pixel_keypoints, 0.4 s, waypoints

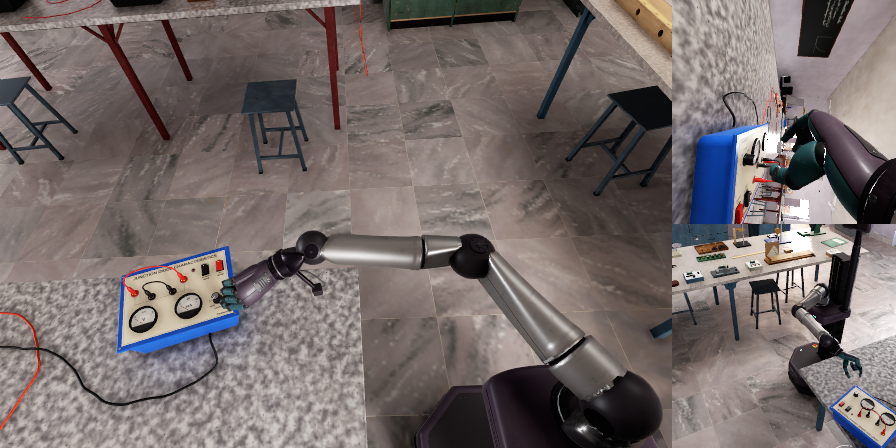R -249 165 871, -75 16 64, -44 60 -67, 25, tips 15 19 124, 15 74 125, 6 43 74, -10 41 66, -22 39 59. Camera 956, -7 -59 -81

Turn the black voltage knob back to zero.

R445599457417591464404616457t500499500i500500500m500500499r500500499l500500500
